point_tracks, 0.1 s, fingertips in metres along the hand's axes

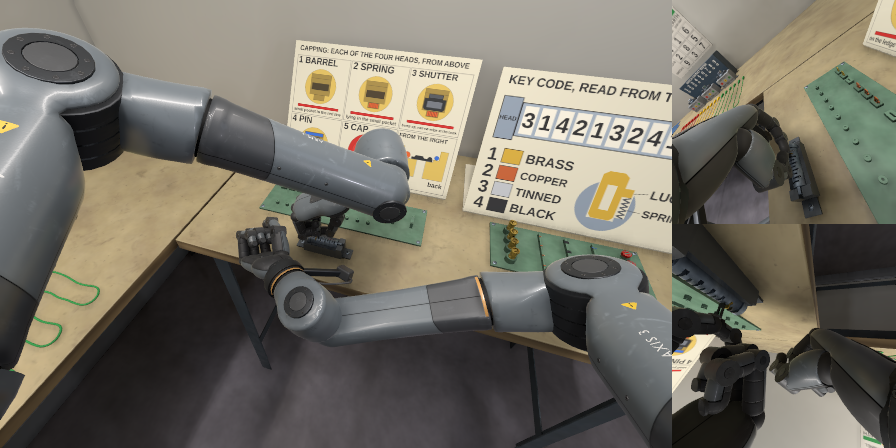R -142 -18 579, -29 -92 26, -59 38 71, 0, tips 38 63 102, 25 42 64, 6 40 65, -13 37 59. L -37 19 618, -1 69 72, 99 11 -10, 0, tips 17 -39 108, 24 -50 109, 6 -44 66, -13 -42 59. Base. Head 6 46. Camera 1322, 0 -69 -72
0: (273.2, 276.5, 0.548)
1: (259.9, 211.0, 0.572)
2: (255.3, 215.4, 0.586)
3 thumb: (0.038, 0.063, 0.102)
4 index: (0.025, 0.042, 0.064)
5 middle: (0.006, 0.040, 0.065)
6 ring: (-0.013, 0.037, 0.059)
10: (313.3, 184.9, 0.531)
11: (321.1, 233.4, 0.617)
12: (311.0, 232.3, 0.619)
13 thumb: (0.017, -0.039, 0.108)
14 index: (0.024, -0.050, 0.109)
15 middle: (0.006, -0.044, 0.066)
16 ring: (-0.013, -0.042, 0.059)
base: (0.000, 0.000, 0.000)
head: (0.100, 0.804)

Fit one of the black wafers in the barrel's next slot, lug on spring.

0: (273.1, 276.5, 0.548)
1: (259.8, 211.0, 0.572)
2: (255.3, 215.4, 0.586)
3 thumb: (0.037, 0.064, 0.102)
6 ring: (-0.013, 0.037, 0.060)
10: (313.4, 185.8, 0.533)
11: (321.1, 234.0, 0.618)
12: (311.1, 232.9, 0.620)
13 thumb: (0.018, -0.043, 0.106)
14 index: (0.024, -0.046, 0.107)
16 ring: (-0.013, -0.041, 0.060)
